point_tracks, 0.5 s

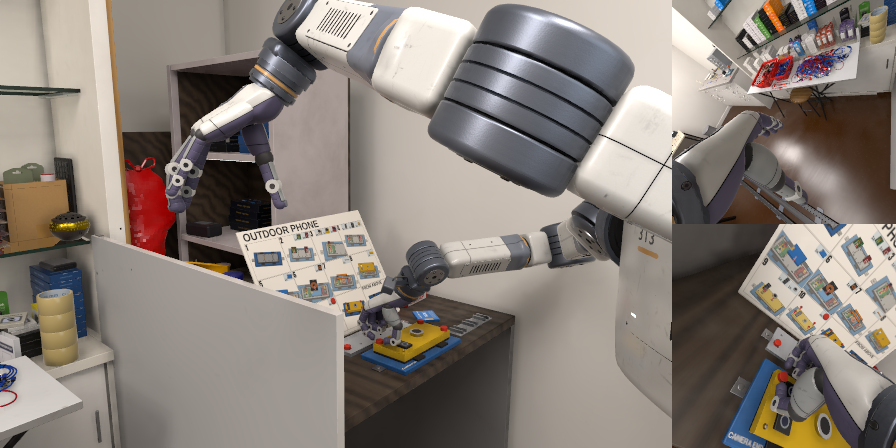R 95 259 1126, 0 98 19, -73 -13 67, 13, tips 17 27 107, 17 66 108, 6 44 74, -10 40 66, -21 39 59. L -127 -29 628, 1 98 18, 100 -1 1, 96, tips 15 12 123, 21 -106 124, 4 -106 125, -13 -107 122, -28 -104 102. Base. Camera 1311, -1 -98 -18
0: (379.5, 289.3, 1.103)
1: (384.8, 344.5, 1.115)
2: (372.8, 340.2, 1.137)
3: (0.017, 0.027, 0.107)
4: (0.017, 0.066, 0.108)
5: (0.006, 0.044, 0.074)
6: (-0.010, 0.040, 0.066)
7: (-0.021, 0.039, 0.059)
10: (225.1, 97.2, 0.606)
11: (277.8, 198.5, 0.629)
12: (181.8, 199.5, 0.628)
13: (0.015, 0.012, 0.123)
14: (0.021, -0.106, 0.124)
15: (0.004, -0.106, 0.125)
16: (-0.013, -0.107, 0.122)
17: (-0.028, -0.104, 0.102)
base: (0.000, 0.000, 0.000)

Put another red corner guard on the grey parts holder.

0: (379.4, 290.7, 1.104)
1: (384.0, 345.5, 1.117)
2: (373.6, 341.8, 1.136)
3: (0.017, 0.032, 0.107)
4: (0.017, 0.061, 0.108)
5: (0.006, 0.044, 0.073)
7: (-0.022, 0.039, 0.060)
10: (225.3, 97.1, 0.606)
11: (277.9, 198.5, 0.629)
12: (181.9, 199.4, 0.627)
